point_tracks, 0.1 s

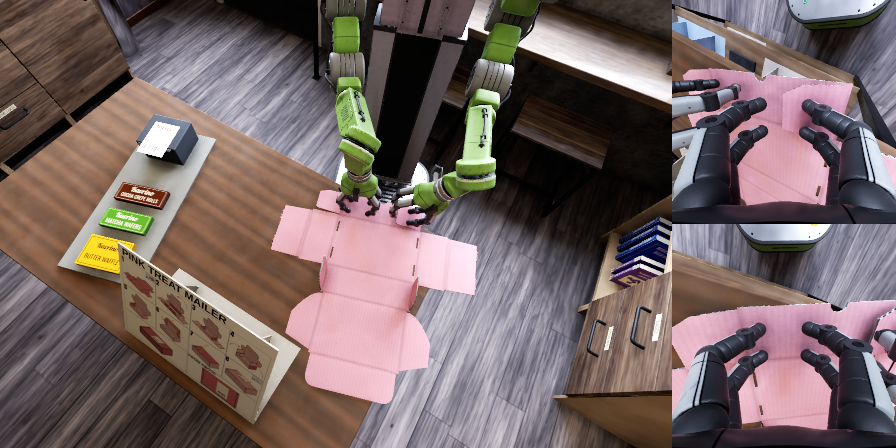R 66 -52 995, 5 48 88, 97 17 -15, 39, tips 18 -27 147, 18 28 147, -18 28 146, -18 -28 147. L 186 -32 970, -47 31 83, 86 40 33, 38, tips 18 27 147, 18 -27 147, -18 -27 147, -18 27 146. Base. Camera 880, 3 -46 -89
0: (358.4, 179.9, 0.890)
1: (348.0, 203.0, 1.000)
2: (368.4, 206.4, 0.991)
3: (0.018, -0.027, 0.147)
4: (0.018, 0.028, 0.147)
5: (-0.018, 0.028, 0.146)
6: (-0.018, -0.028, 0.147)
10: (432.4, 195.1, 0.871)
11: (410.5, 215.7, 0.980)
12: (393.8, 207.1, 0.961)
13: (0.018, 0.027, 0.147)
14: (0.018, -0.027, 0.147)
15: (-0.018, -0.027, 0.147)
16: (-0.018, 0.027, 0.146)
base: (0.000, 0.000, 0.000)

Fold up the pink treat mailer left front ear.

0: (354.8, 178.9, 0.893)
1: (345.4, 202.2, 1.003)
2: (367.7, 205.5, 0.991)
3: (0.018, -0.032, 0.148)
4: (0.018, 0.027, 0.147)
5: (-0.018, 0.028, 0.147)
6: (-0.018, -0.032, 0.148)
10: (432.3, 197.0, 0.878)
11: (410.7, 217.4, 0.987)
12: (393.7, 208.7, 0.967)
13: (0.018, 0.028, 0.147)
14: (0.018, -0.028, 0.147)
15: (-0.018, -0.028, 0.147)
16: (-0.018, 0.028, 0.147)
